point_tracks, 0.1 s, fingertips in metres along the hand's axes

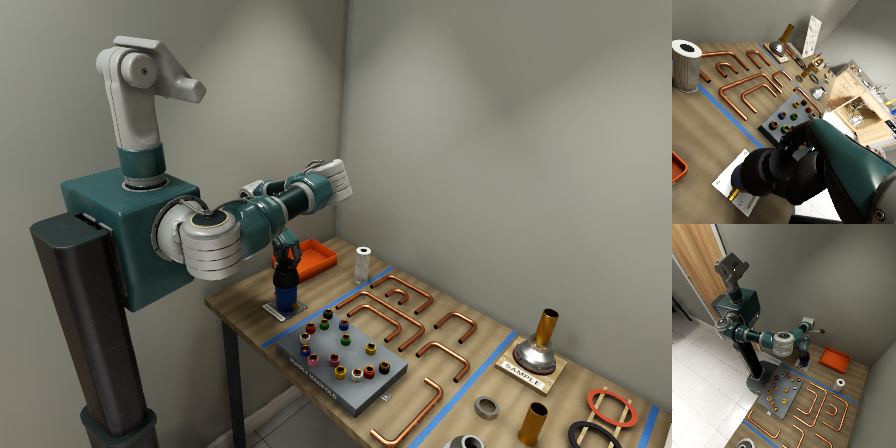R -150 114 1261, -6 89 45, 84 29 -47, 37, tips 15 19 124, 25 71 126, 6 71 125, -10 42 56, -22 42 51. Base. Camera 1711, 5 -88 -47
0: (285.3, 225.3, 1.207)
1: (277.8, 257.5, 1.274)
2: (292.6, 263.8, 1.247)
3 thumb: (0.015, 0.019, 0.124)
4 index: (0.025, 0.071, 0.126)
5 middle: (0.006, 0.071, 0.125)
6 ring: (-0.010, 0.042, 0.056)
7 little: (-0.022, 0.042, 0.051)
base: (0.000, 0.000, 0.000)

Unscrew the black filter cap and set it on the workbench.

0: (285.3, 225.4, 1.207)
1: (278.3, 259.9, 1.263)
2: (292.3, 261.2, 1.261)
3 thumb: (0.016, 0.054, 0.113)
4 index: (0.022, 0.050, 0.119)
5 middle: (0.005, 0.052, 0.118)
6 ring: (-0.010, 0.044, 0.056)
7 little: (-0.021, 0.042, 0.051)
